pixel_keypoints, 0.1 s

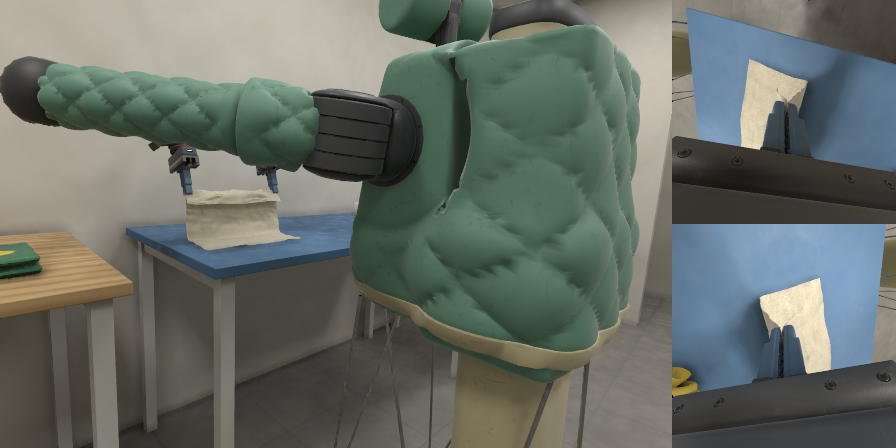R -223 -121 1361, 20 97 -11, 66 -22 -71, 2. L -446 -99 1136, 20 97 -12, -67 22 71, 2. Base. Camera 1040, 4 -99 -14

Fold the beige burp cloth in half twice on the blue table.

R430408508433457511438453506 L344401510349459513352455507 B500500500
